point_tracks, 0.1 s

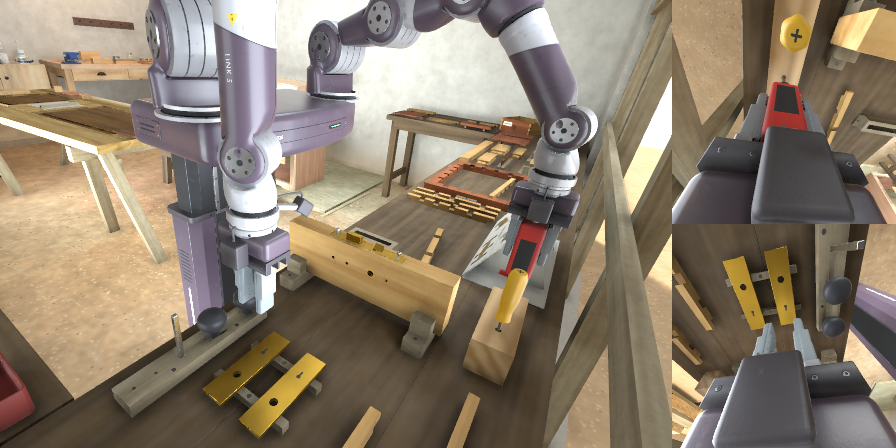R -123 113 535, -8 89 45, -82 -31 48, 28. L 347 51 640, -7 89 44, -83 -30 47, 46. Base. Camera 504, 7 -89 -45
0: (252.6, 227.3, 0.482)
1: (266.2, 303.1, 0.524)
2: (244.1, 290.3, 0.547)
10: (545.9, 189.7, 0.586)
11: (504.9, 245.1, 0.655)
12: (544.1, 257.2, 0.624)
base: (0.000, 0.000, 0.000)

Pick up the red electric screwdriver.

0: (252.4, 227.3, 0.482)
1: (266.1, 303.2, 0.524)
2: (243.9, 290.3, 0.547)
10: (552.6, 163.7, 0.565)
11: (512.4, 224.4, 0.632)
12: (547.0, 234.2, 0.606)
